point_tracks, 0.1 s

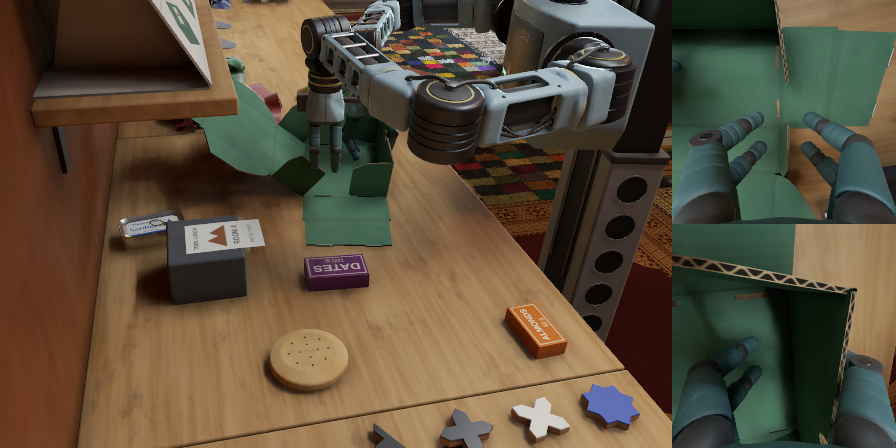R 76 -160 1333, 11 86 49, 99 -7 -9, 51, tips 18 -33 131, 19 33 131, -19 33 132, -19 -33 131. L -21 -122 1140, -2 84 54, 3 54 -84, 40, tips 19 28 131, 19 -29 131, -19 -28 131, -19 28 131. Base. Camera 1396, 3 -85 -53
0: (365.6, 94.3, 1.274)
1: (354.1, 149.8, 1.336)
2: (387.0, 147.0, 1.329)
3: (0.018, -0.033, 0.131)
4: (0.019, 0.033, 0.131)
5: (-0.019, 0.033, 0.132)
6: (-0.019, -0.033, 0.131)
10: (324.3, 94.3, 1.075)
11: (323.7, 164.2, 1.115)
12: (323.3, 149.3, 1.166)
13: (0.019, 0.028, 0.131)
14: (0.019, -0.029, 0.131)
15: (-0.019, -0.028, 0.131)
16: (-0.019, 0.028, 0.131)
base: (0.000, 0.000, 0.000)

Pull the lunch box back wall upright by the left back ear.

0: (364.5, 97.9, 1.280)
1: (354.3, 153.7, 1.341)
2: (388.1, 149.8, 1.333)
3: (0.018, -0.035, 0.132)
10: (323.9, 106.3, 1.088)
11: (322.9, 175.1, 1.127)
12: (322.6, 160.2, 1.178)
13: (0.019, 0.029, 0.131)
